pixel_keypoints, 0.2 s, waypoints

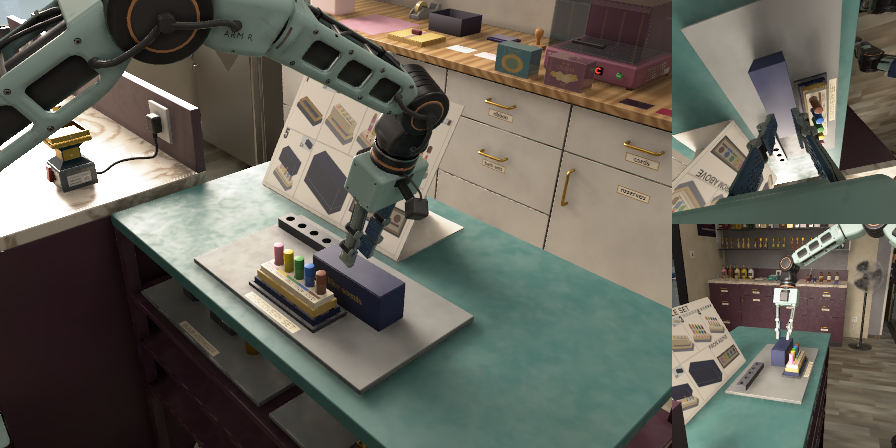R 35 38 990, -22 69 69, -75 32 -57, 28. Camera 645, 1 -87 -50

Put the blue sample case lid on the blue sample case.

R543456504533530504511546504
